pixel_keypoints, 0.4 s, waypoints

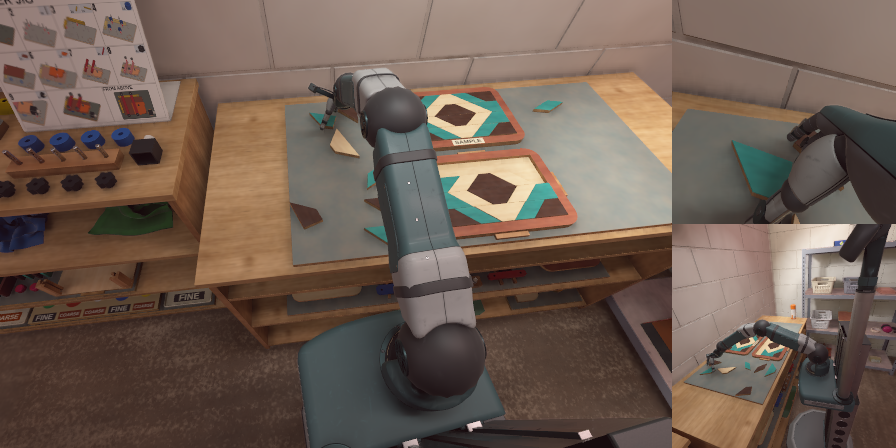R -24 -355 1012, -39 40 83, 32 -79 52, 71, tips 15 -11 123, 15 105 124, 6 44 74. Base. Head -13 57. Camera 712, 0 -54 -84

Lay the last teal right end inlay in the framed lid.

R505301524489353528494335514t500517501i500481502m500499499 B500500500
